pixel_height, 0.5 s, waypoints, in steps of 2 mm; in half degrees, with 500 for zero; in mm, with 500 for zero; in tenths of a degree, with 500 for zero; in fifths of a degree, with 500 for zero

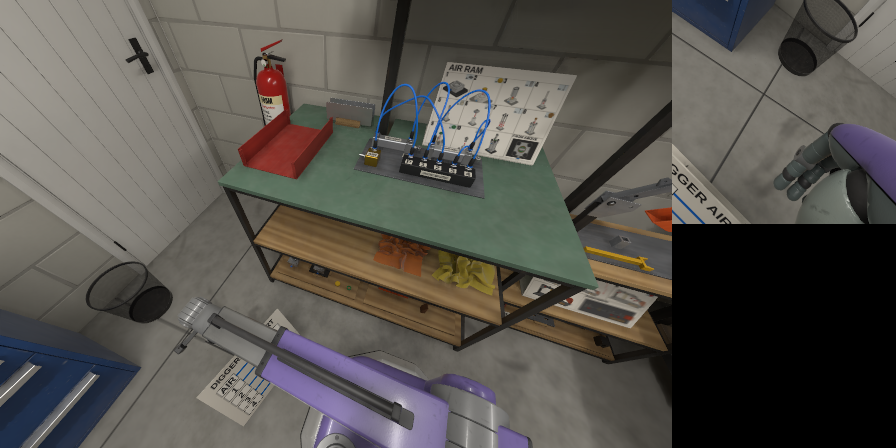R -412 845 210, 31 94 -16, -82 35 46, 35, tips 15 23 122, 21 73 123, 4 73 123, -13 73 120, -28 75 108. Base. Head 20 50. Camera 1342, 0 77 64, 100 0 0

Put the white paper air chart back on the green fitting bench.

R229341186500500500501t500500500i500500500m500500500r500500500l500500500 B500500500
